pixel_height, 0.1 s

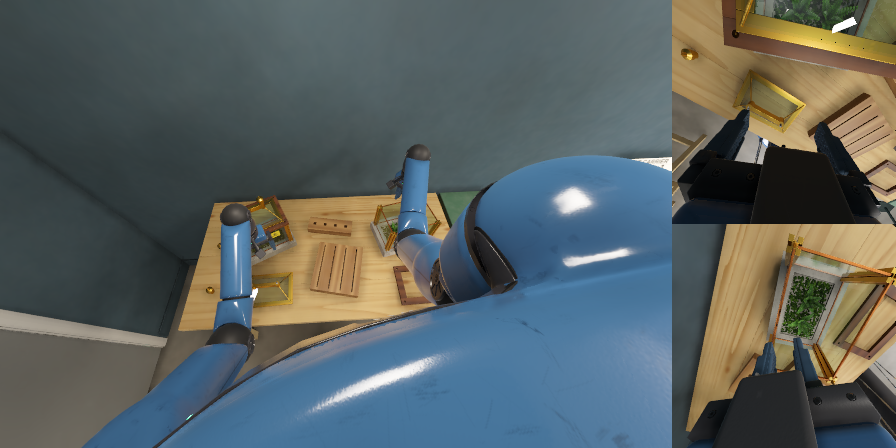R 270 730 588, 0 100 0, 65 0 -76, 27. L -276 739 352, 0 100 0, 89 0 46, 94. Base. Camera 957, 0 84 54, 100 0 0

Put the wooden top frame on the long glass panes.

R404201236499463500500 L258251218 B500500500
